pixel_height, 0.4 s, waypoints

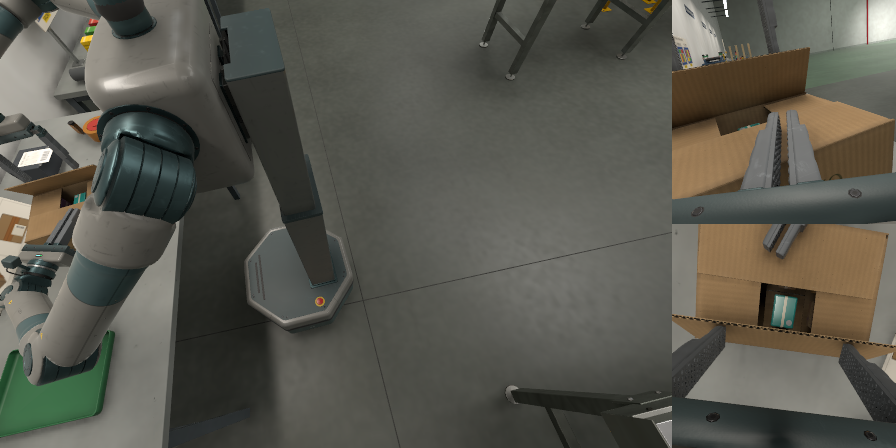R -906 626 550, 5 99 -15, -94 0 -33, 128. L -842 698 442, 5 2 100, 100 1 -5, 8. Base. Camera 840, -5 88 48, 100 5 0

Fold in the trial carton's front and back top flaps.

R060188172500500500500 L076213136499500500501 B500500500
